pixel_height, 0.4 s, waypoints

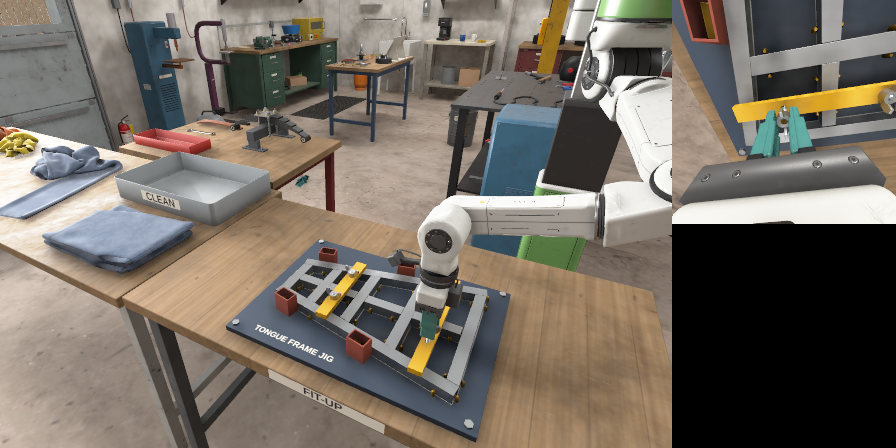R 181 568 567, 0 100 0, 45 0 89, 18. Base. Camera 658, -1 50 87, 100 1 0

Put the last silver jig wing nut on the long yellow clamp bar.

R428329083500500500482 B500500500
